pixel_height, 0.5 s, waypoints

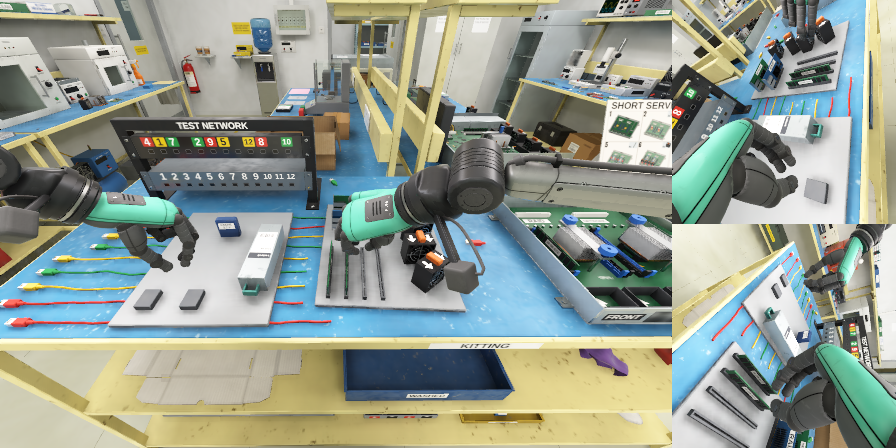R 46 300 323, 3 88 48, -100 1 5, 9, tips 15 35 125, 24 58 125, 6 59 126, -10 40 66, -21 39 59. L -265 302 290, 0 100 0, -77 0 -64, 9, tips 15 -35 125, 24 -59 126, 6 -59 126, -10 -40 66, -21 -39 60. Base. Camera 431, 0 62 79, 100 0 0

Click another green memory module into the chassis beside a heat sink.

R362245130500500500499t499500500i500500500r500500500l500500499 L174259128500500500500t500500500m500500500r500500500l500500499 B496524500
